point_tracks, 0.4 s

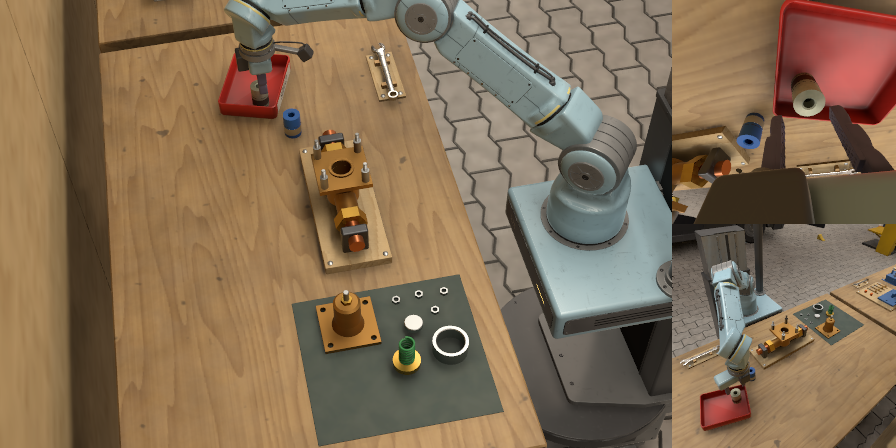R -145 -272 2061, 5 64 77, -18 -75 64, 46. Base. Camera 1480, -5 -64 -77
0: (255.0, 38.1, 1.968)
1: (264.0, 96.4, 2.040)
2: (259.6, 74.2, 2.082)
base: (0.000, 0.000, 0.000)

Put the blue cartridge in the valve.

0: (278.8, 56.4, 1.920)
1: (287.3, 115.5, 1.992)
2: (282.2, 92.3, 2.033)
